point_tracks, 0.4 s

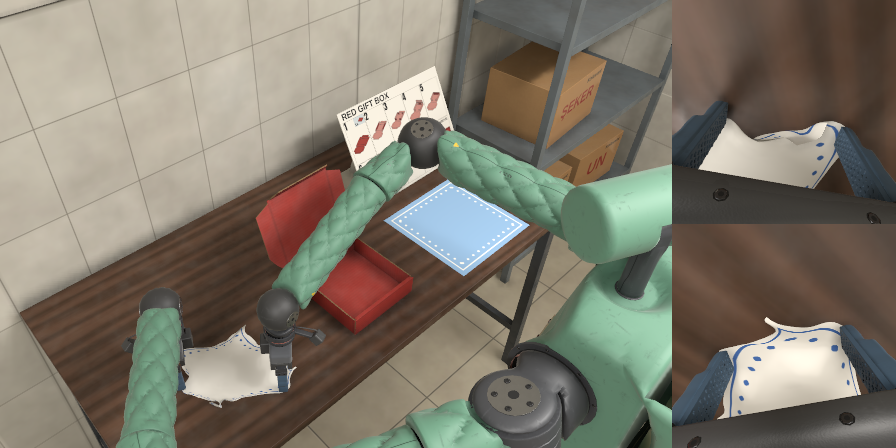R -122 331 1416, -1 74 68, 7 67 -74, 94. L -363 329 1419, 1 74 67, -24 -65 72, 94. Base. Camera 1214, 0 -74 -68
0: (279.3, 334.7, 1.335)
1: (282.0, 346.4, 1.458)
2: (282.4, 388.3, 1.374)
10: (168.2, 333.4, 1.338)
11: (176.5, 345.8, 1.460)
12: (179.6, 386.4, 1.378)
base: (0.000, 0.000, 0.000)

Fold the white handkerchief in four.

0: (281.7, 336.3, 1.340)
1: (284.4, 347.1, 1.464)
2: (285.5, 390.4, 1.377)
10: (164.3, 335.0, 1.340)
11: (173.2, 346.7, 1.463)
12: (175.6, 388.5, 1.379)
